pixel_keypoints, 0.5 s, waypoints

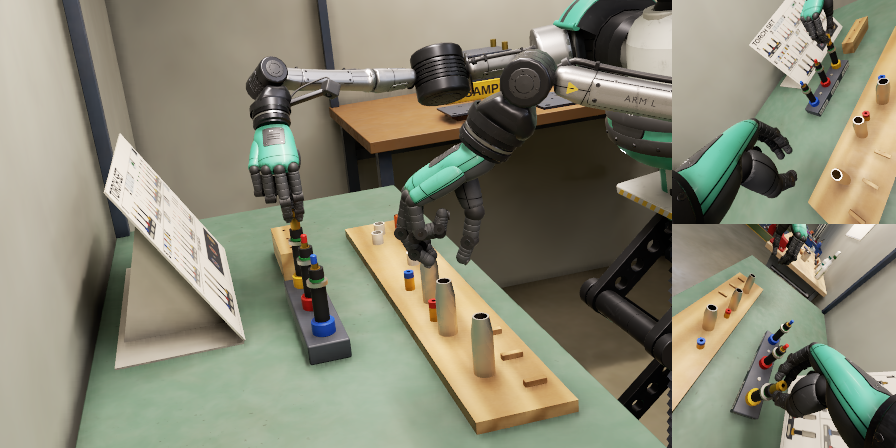R -67 -20 1258, 13 94 32, 5 31 -95, 11, tips 15 33 125, 24 60 125, 6 57 126, -10 40 66, -21 39 60. L 125 33 913, 13 94 32, 94 -1 -34, 23, tips 15 -27 124, 24 -66 126, 7 -65 126, -10 -40 66, -21 -39 59. Base. Camera 519, -12 -94 -32

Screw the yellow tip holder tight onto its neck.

R445369501458476497455482505t501511497i499494499m500499498r500501495l501501495 L598388501624540501591540500m500500500r500500500l500499499 B500500500
